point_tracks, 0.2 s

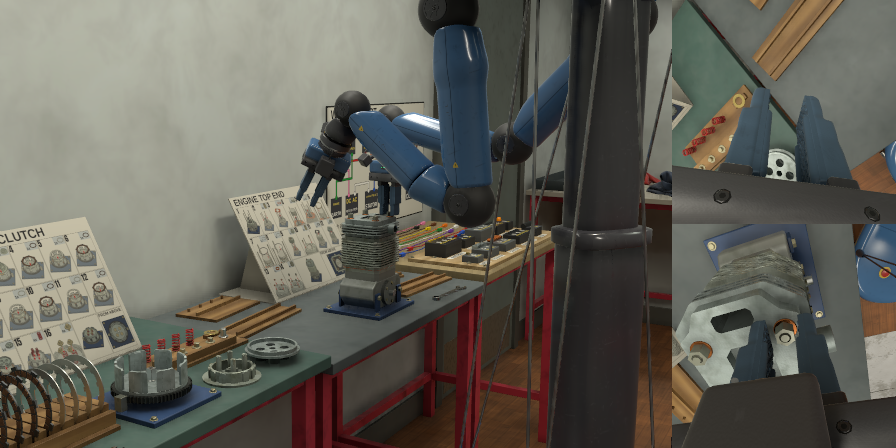R 134 -35 2139, 0 99 17, 79 10 -60, 21. L -62 -60 1851, -43 79 44, 90 40 16, 22. Base. Camera 1349, 0 -99 -17
0: (389.1, 161.2, 2.119)
1: (381.7, 208.2, 2.152)
2: (395.3, 209.7, 2.127)
10: (330.1, 149.6, 1.799)
11: (315.4, 199.5, 1.854)
12: (297.7, 191.6, 1.847)
base: (0.000, 0.000, 0.000)

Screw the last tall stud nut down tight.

0: (389.1, 161.3, 2.120)
1: (380.2, 208.8, 2.143)
2: (396.6, 209.3, 2.136)
